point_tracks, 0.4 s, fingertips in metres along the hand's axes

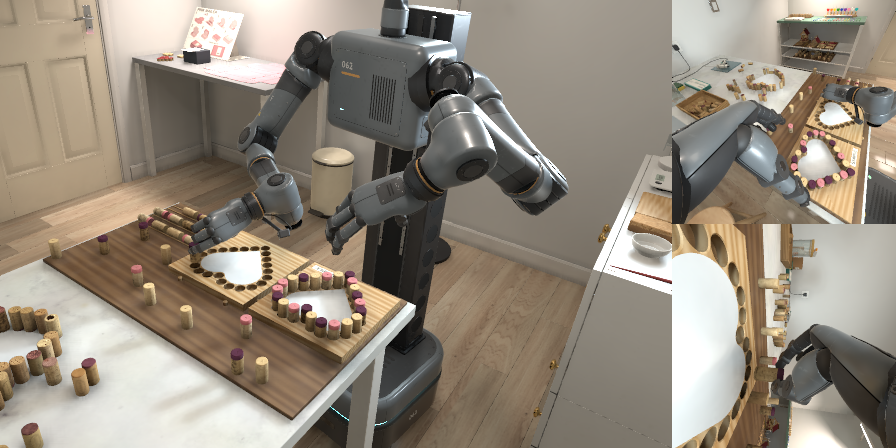R -309 45 1130, -83 38 40, -32 27 -91, 8, tips 17 29 123, 25 61 125, 6 45 63, -14 43 56. L 52 3 838, -7 52 85, 98 -14 17, 96, tips 17 13 122, 29 -106 123, 6 -107 125, -18 -107 121. Base. Camera 675, 6 -88 -47
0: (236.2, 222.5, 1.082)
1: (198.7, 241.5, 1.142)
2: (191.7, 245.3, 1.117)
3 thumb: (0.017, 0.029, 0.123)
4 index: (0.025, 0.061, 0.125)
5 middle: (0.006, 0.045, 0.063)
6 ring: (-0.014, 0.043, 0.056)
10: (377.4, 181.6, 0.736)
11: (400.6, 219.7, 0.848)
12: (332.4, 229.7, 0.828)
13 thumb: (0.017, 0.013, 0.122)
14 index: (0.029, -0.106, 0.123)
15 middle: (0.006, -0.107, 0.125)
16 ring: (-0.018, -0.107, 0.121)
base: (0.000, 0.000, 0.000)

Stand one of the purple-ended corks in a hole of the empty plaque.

0: (236.7, 228.4, 1.093)
1: (197.9, 248.1, 1.148)
2: (192.8, 250.5, 1.129)
3 thumb: (0.020, 0.039, 0.121)
4 index: (0.024, 0.052, 0.122)
6 ring: (-0.013, 0.042, 0.056)
10: (377.3, 181.4, 0.736)
11: (400.5, 219.6, 0.848)
12: (332.3, 229.6, 0.828)
